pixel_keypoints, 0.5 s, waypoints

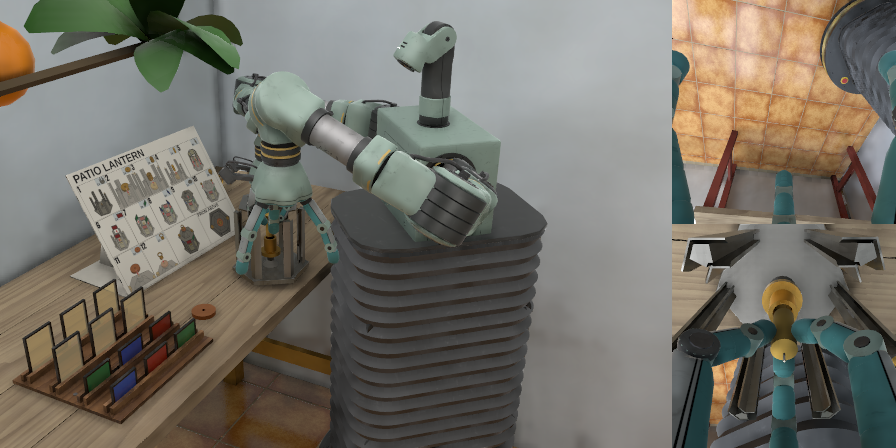R -153 -14 1697, -2 89 45, 78 -27 57, 15, tips 0 -16 145, 14 7 146, -13 7 145. L -84 39 1158, -1 90 43, -26 -42 87, 142, tips 0 82 147, 71 -41 147, -71 -41 147. Base. Camera 854, 1 -90 -43

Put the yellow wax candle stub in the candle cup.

R432427504430499506438496501t500508496i488492493m511494494 L445430500437503500457571500 B500500500
